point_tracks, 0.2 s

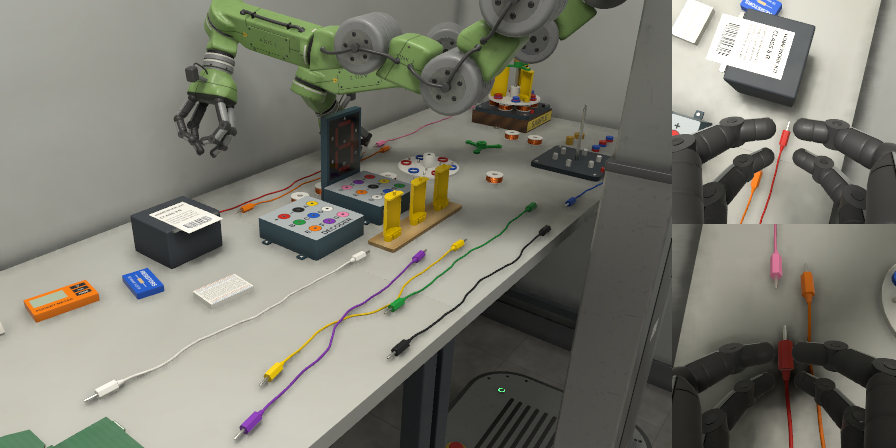R 46 -192 1626, 41 49 77, 76 28 -58, 12, tips 18 -14 131, 18 14 130, -18 16 147, -18 -16 147. L -259 -149 1236, -19 98 0, -91 -18 38, 12, tips 18 14 131, 18 -14 130, -18 -16 146, -18 16 147. Base. Camera 560, 0 -90 -43
0: (333.8, 118.9, 1.534)
1: (348.2, 146.6, 1.636)
2: (357.9, 149.2, 1.617)
3: (0.018, -0.014, 0.131)
4: (0.018, 0.014, 0.130)
5: (-0.018, 0.016, 0.147)
6: (-0.018, -0.016, 0.147)
10: (213.4, 85.7, 1.236)
11: (194.6, 145.3, 1.242)
12: (208.1, 147.5, 1.230)
13: (0.018, 0.014, 0.131)
14: (0.018, -0.014, 0.130)
15: (-0.018, -0.016, 0.146)
16: (-0.018, 0.016, 0.147)
base: (0.000, 0.000, 0.000)

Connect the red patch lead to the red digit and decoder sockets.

0: (334.2, 119.7, 1.534)
1: (348.7, 147.4, 1.635)
2: (358.3, 150.0, 1.617)
3: (0.018, -0.014, 0.130)
10: (213.3, 85.8, 1.237)
11: (194.5, 145.4, 1.243)
12: (208.1, 147.6, 1.230)
13: (0.018, 0.014, 0.130)
15: (-0.018, -0.016, 0.147)
